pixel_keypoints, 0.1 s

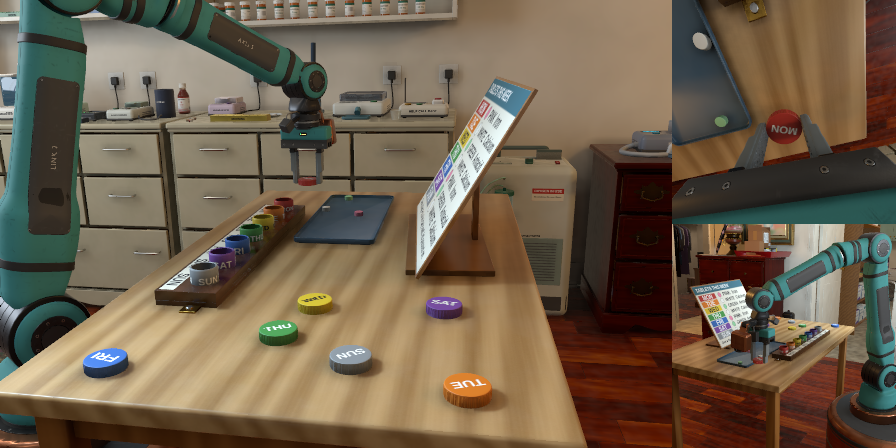R -66 -108 1473, 3 96 26, -97 -4 24, 45. Camera 1091, -3 -96 -26

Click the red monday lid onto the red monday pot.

R464326470478406471455405470
